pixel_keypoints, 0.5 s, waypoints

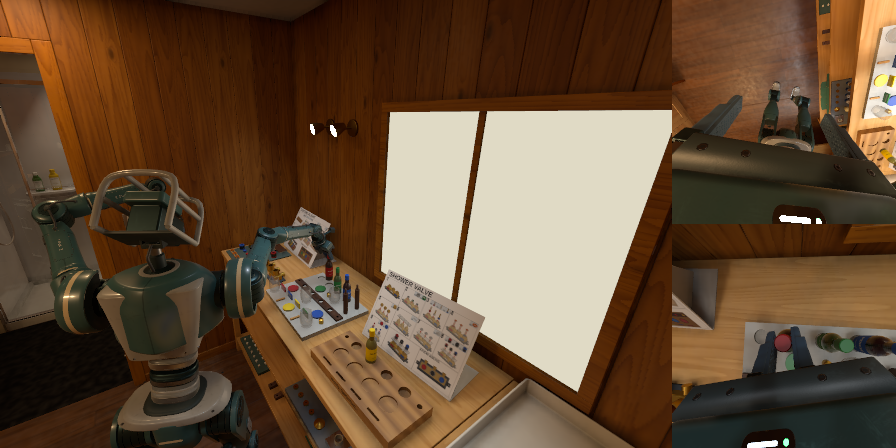R -35 173 1591, 34 69 64, 74 23 -64, 20. L -669 55 1192, 0 94 34, 99 -6 15, 110. Base. Camera 893, 0 -94 -34

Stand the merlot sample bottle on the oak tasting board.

R485492462493516460495517468 L325476500 B500500500
